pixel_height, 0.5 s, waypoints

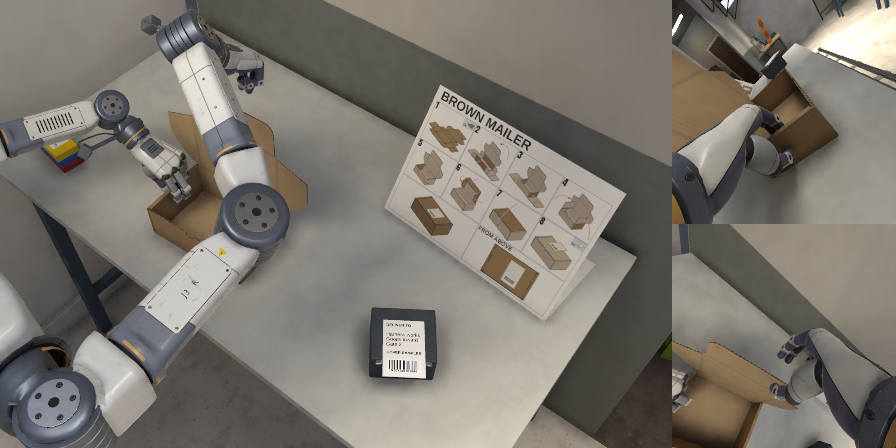R -180 876 991, 0 100 1, 56 -1 83, 40, tips 15 19 125, 24 74 125, 7 74 125, -10 40 66, -21 39 59. L -343 1168 994, 26 96 -12, -76 28 58, 11, tips 15 -35 123, 23 -60 123, 6 -62 122, -10 -43 55, -22 -42 51. Base. Camera 1219, 0 79 62, 100 0 0

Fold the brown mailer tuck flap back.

R237108308499500500482t500509500i500490500m500490500r500500500l500500500 L175201029496500506500t500499500i500500500m500499500r500500502l501500500
